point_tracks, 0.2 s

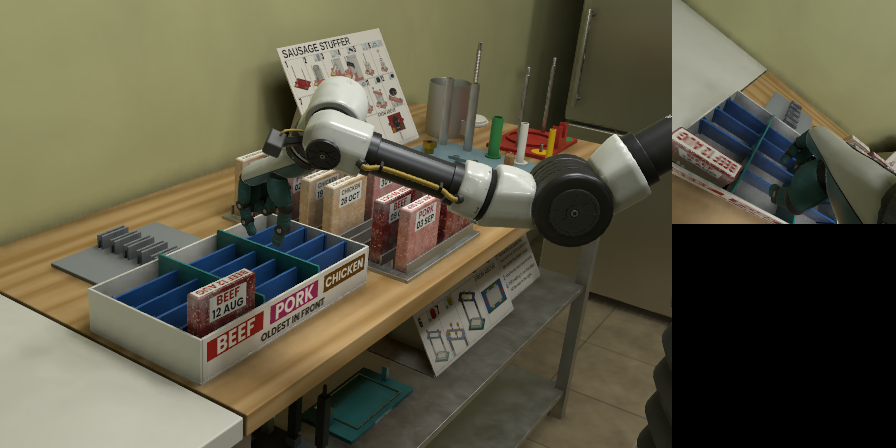R -102 11 1204, -6 92 38, -80 -27 54, 19, tips 15 23 124, 15 71 125, 6 43 72, -10 40 64, -22 39 58. Base. Camera 638, 6 -92 -39
0: (265.8, 150.0, 1.158)
1: (273.7, 234.5, 1.193)
2: (253.0, 226.8, 1.214)
3: (0.015, 0.023, 0.124)
4: (0.015, 0.071, 0.125)
5: (0.006, 0.043, 0.072)
6: (-0.010, 0.040, 0.064)
7: (-0.022, 0.039, 0.058)
base: (0.000, 0.000, 0.000)

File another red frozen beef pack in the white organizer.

0: (287.2, 140.7, 1.206)
1: (294.5, 222.2, 1.241)
2: (274.0, 215.1, 1.262)
4: (0.016, 0.071, 0.125)
5: (0.006, 0.043, 0.074)
6: (-0.010, 0.040, 0.066)
7: (-0.021, 0.039, 0.060)
